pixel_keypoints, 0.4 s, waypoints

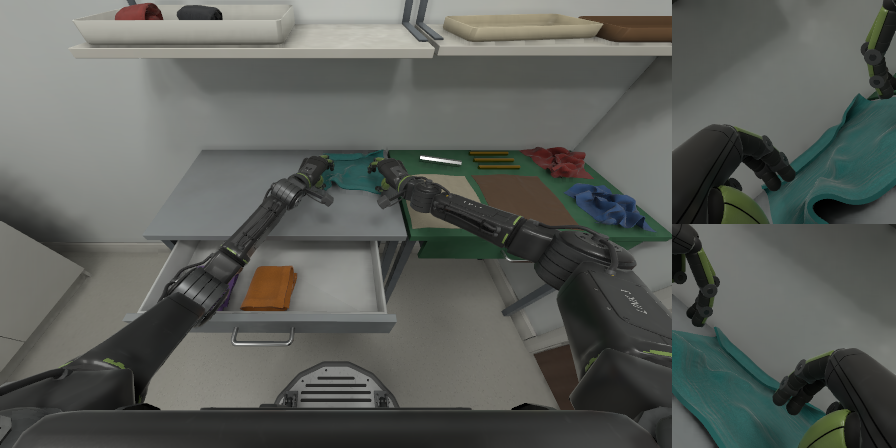R 131 -149 746, -25 7 97, -30 -95 -1, 46, tips 15 17 125, 24 77 125, 6 78 126, -10 40 66, -22 39 59. L -32 -160 756, 25 5 97, -31 95 3, 47, tips 14 -16 124, 24 -77 125, 6 -78 125, -10 -40 66, -22 -39 59. Base. Head 0 50. Camera 1280, 0 -64 -77

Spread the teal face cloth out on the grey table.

R557420484542453487535420487t500495500i500500500m500500500r500500500l501501500 L475420484483452486490419488t500508500i500500500m500500500r500500500l501500500
